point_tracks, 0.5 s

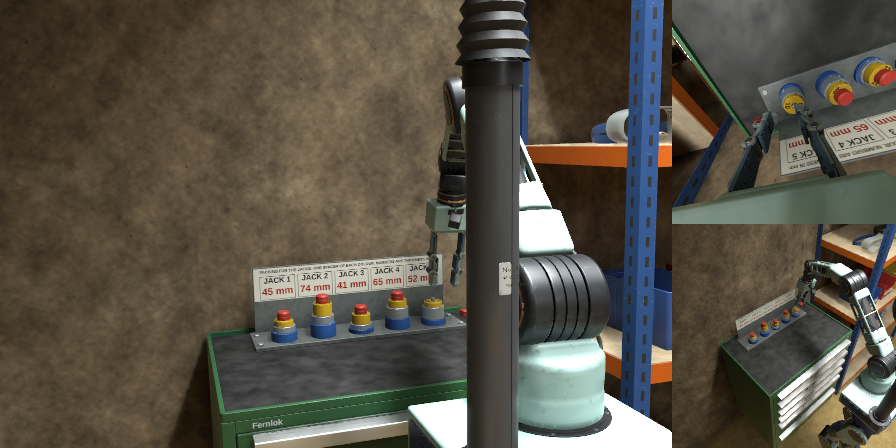R 248 121 1441, -3 94 35, -98 5 -20, 40. Base. Camera 440, -3 -99 -13
0: (447.8, 227.0, 1.399)
1: (455.4, 275.0, 1.447)
2: (430.8, 276.7, 1.435)
base: (0.000, 0.000, 0.000)

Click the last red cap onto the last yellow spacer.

0: (468.6, 240.1, 1.478)
1: (475.0, 284.7, 1.529)
2: (451.8, 286.4, 1.517)
